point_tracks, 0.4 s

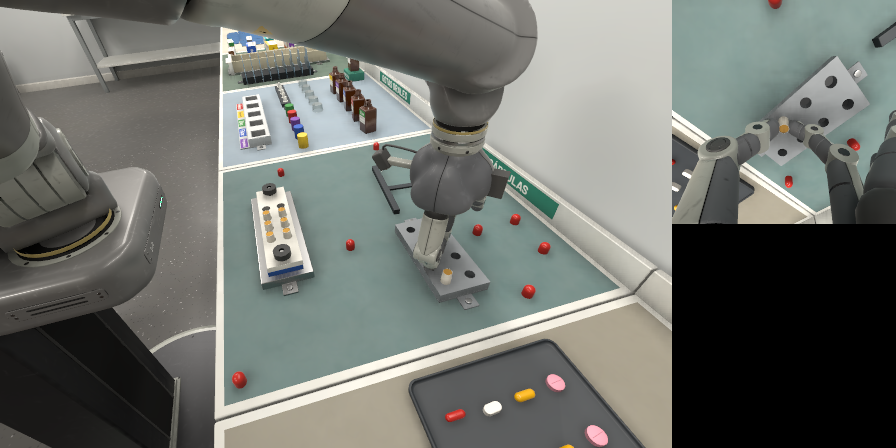R 151 39 497, 6 76 65, 51 -59 63, 9, tips 0 -17 176, 30 124 158, 0 15 179, -30 124 157. Base. Camera 407, -6 -76 -65
0: (447.2, 182.7, 0.419)
1: (431.5, 254.8, 0.488)
2: (437.5, 242.8, 0.506)
3: (0.000, -0.017, 0.176)
4: (0.030, 0.124, 0.158)
5: (0.000, 0.015, 0.179)
6: (-0.030, 0.124, 0.157)
base: (0.000, 0.000, 0.000)

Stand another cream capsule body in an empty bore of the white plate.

0: (439.4, 149.1, 0.395)
1: (425.1, 228.0, 0.467)
2: (429.7, 219.9, 0.480)
3: (0.000, -0.009, 0.172)
4: (0.030, 0.111, 0.168)
5: (0.000, 0.001, 0.172)
6: (-0.030, 0.111, 0.168)
